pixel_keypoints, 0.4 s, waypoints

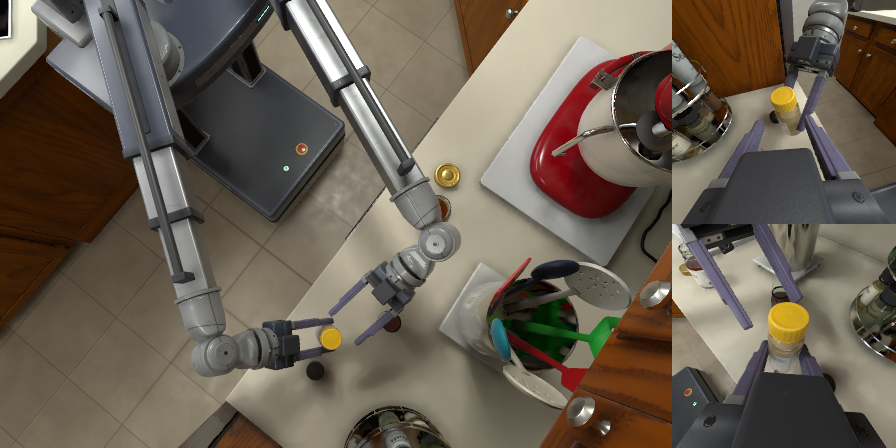R -17 219 861, 74 3 67, 7 99 -12, 41. L 23 189 822, -64 67 38, -67 -72 16, 60. Camera 1887, 0 -16 -99

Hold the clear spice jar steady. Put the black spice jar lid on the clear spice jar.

R428677494484677480474716481 L552567507508632502549659508
